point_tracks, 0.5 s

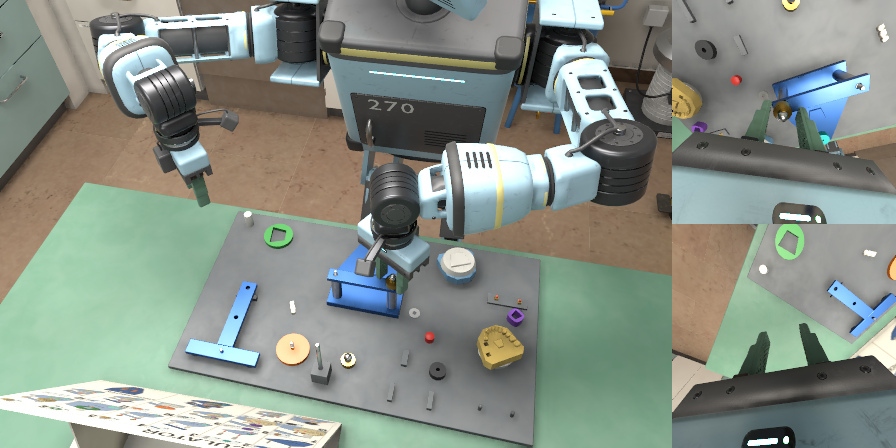R -244 -60 1050, 5 64 77, 52 64 -57, 43. L 94 92 1008, 5 64 77, -70 -53 49, 35. Base. Camera 1843, -5 -64 -77
0: (179.2, 137.8, 0.958)
1: (189.5, 178.4, 1.068)
2: (203.2, 200.1, 1.033)
10: (392.3, 233.3, 0.916)
11: (378.9, 268.4, 1.022)
12: (403.2, 287.2, 0.995)
base: (0.000, 0.000, 0.000)

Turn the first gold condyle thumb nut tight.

0: (179.3, 137.9, 0.958)
1: (189.6, 178.4, 1.068)
2: (203.3, 200.1, 1.033)
10: (393.0, 233.4, 0.915)
11: (376.4, 283.2, 1.002)
12: (406.2, 272.1, 1.013)
